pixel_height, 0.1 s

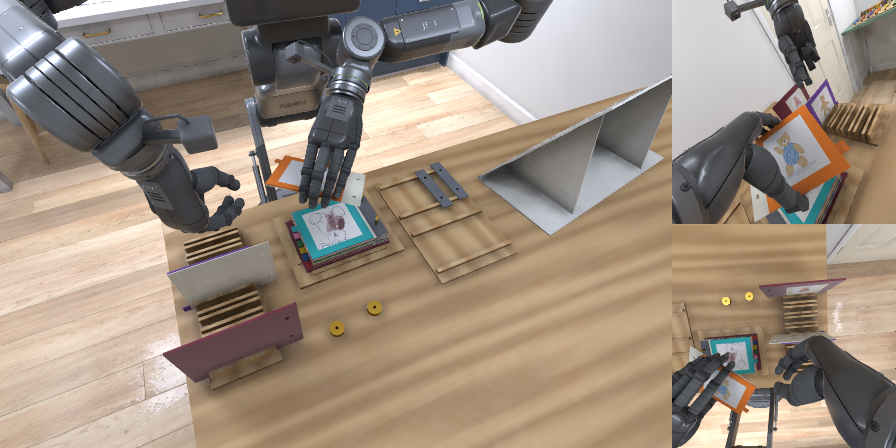R -147 365 339, 34 60 72, -12 79 -60, 8, tips 14 35 125, 23 58 125, 5 58 125, -10 41 60, -22 40 54. L -33 420 424, -19 94 -28, 18 32 93, 96, tips 16 16 120, 21 -112 121, 4 -118 121, -12 -108 121, -28 -103 103. Base. Camera 556, 0 79 62, 100 0 0

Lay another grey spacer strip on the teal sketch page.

R217203190474486502501t501499499i500501500m501501500r500499503l500501501 L321186122509486498500t498495501i500505502m500500500r500503501 B500500500
